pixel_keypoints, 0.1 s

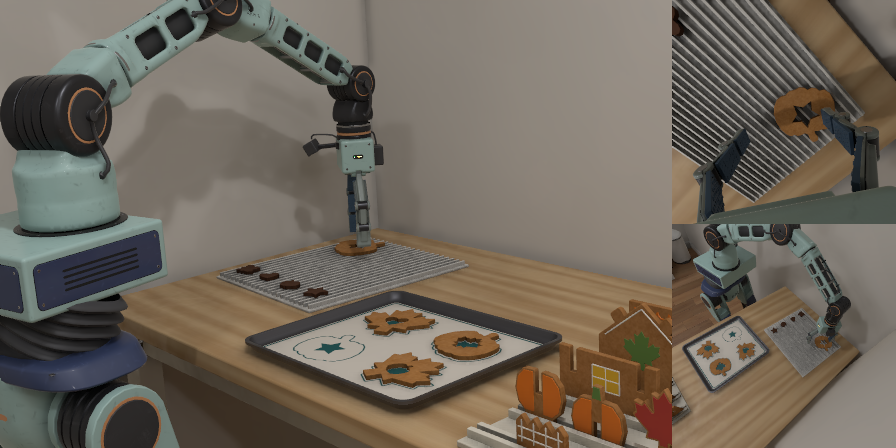R 44 17 1870, 6 97 22, -10 -21 97, 113. Base. Camera 1335, -7 -97 -23

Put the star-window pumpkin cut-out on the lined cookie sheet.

R515419515522524516515500515 B500500500
